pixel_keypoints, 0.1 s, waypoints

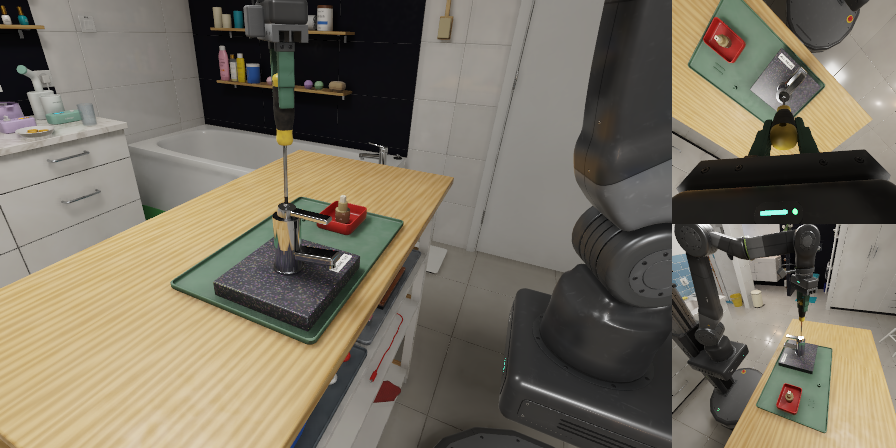R -77 -184 535, -3 88 47, 34 45 -83, 31. Base. Camera 419, 3 -88 -47

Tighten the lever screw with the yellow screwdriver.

R444170504454311496439316511 B500500500
